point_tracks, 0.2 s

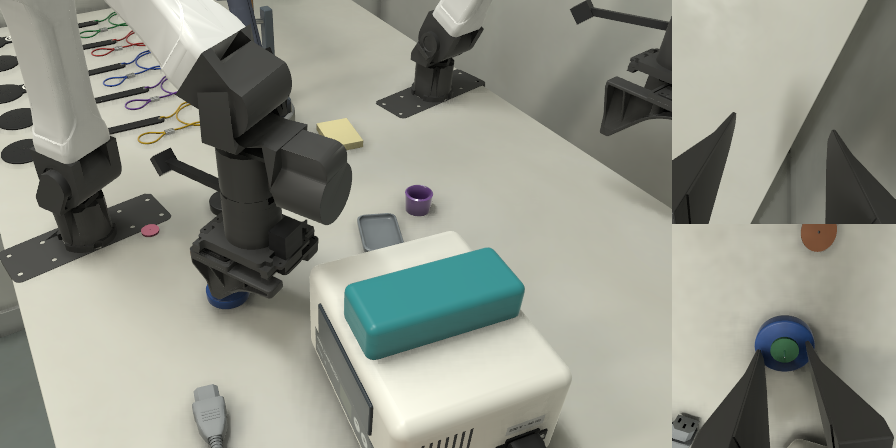R -120 61 735, -2 77 63, 53 -53 66, 35. L 366 -135 847, -3 78 62, 78 -37 51, 75. Camera 536, 1 -78 -63
0: (215.3, 191.2, 0.659)
1: (209.7, 293.8, 0.717)
2: (241.3, 264.4, 0.753)
10: (655.1, 25.0, 0.772)
11: (644.0, 105.9, 0.871)
12: (602.0, 127.5, 0.823)

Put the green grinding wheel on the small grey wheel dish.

0: (215.3, 191.2, 0.659)
1: (211.3, 292.2, 0.719)
2: (240.2, 265.4, 0.752)
